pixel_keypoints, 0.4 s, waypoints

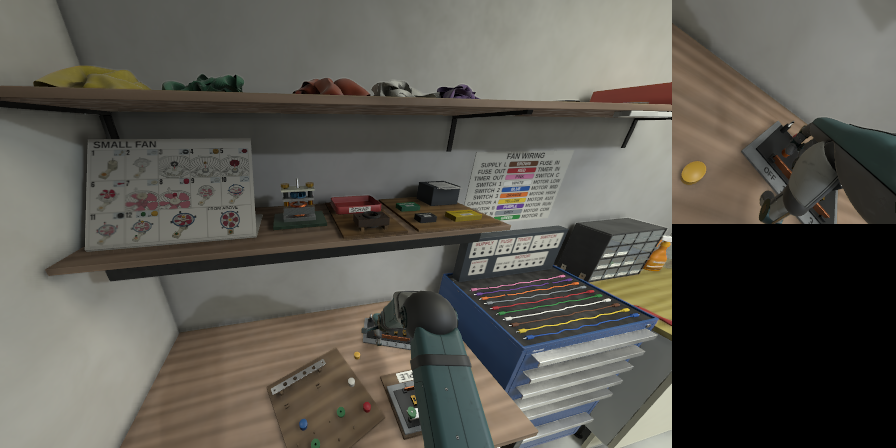R 172 468 945, 0 92 39, 3 -39 92, 38, tips 16 9 119, 16 80 113, 6 44 75. Base. Camera 872, 0 -92 -39

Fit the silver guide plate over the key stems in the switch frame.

R514647448515687456513673445t501511487i501493494m499500500 B500500500
